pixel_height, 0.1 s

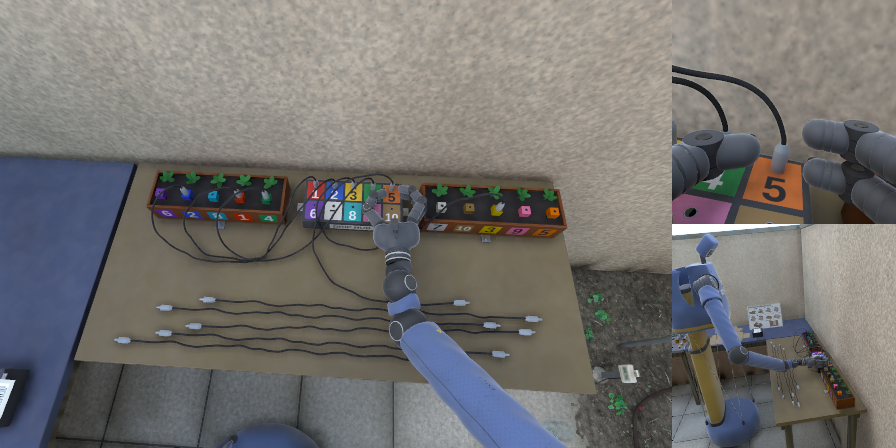R 141 836 466, 2 9 100, 99 -14 -1, 29, tips 0 -28 160, 15 22 160, -15 25 161. Base. Camera 927, -1 91 41, 100 1 0

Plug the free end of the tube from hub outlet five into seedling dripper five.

R394200113496495496494t500505499i500500500m500497500 B500500500
